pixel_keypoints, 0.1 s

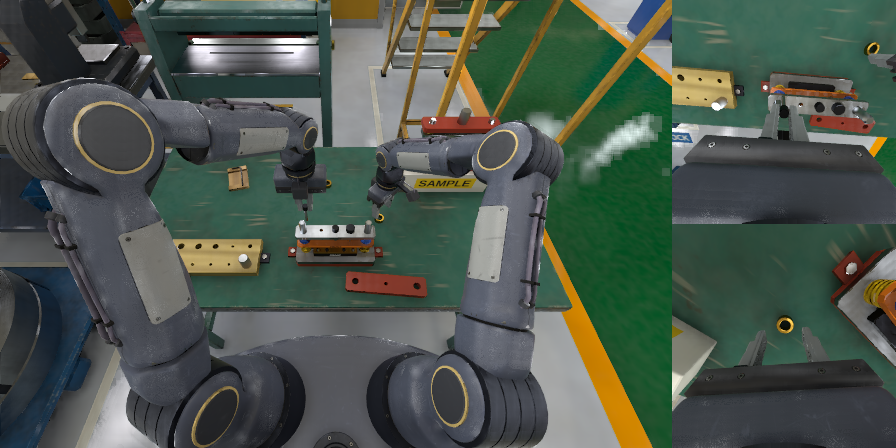R 143 -47 881, 0 55 83, -71 59 -39, 51. L -77 -46 703, 0 56 83, 100 0 0, 13. Base. Head 0 56. Camera 766, 0 -56 -83

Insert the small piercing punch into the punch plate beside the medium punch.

R550437500 L478429483485479485477480485 B500500500
